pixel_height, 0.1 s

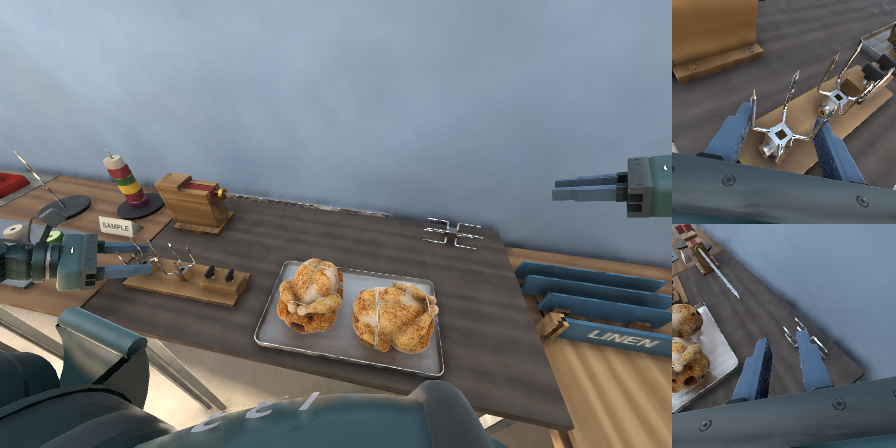R 388 249 367, -69 46 56, 64 0 77, 26. L -411 420 360, 72 50 48, 55 0 -84, 59. Base. Camera 475, 0 67 75, 100 0 0

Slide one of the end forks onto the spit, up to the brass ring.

R562188227 L141256060500500500488 B500500500
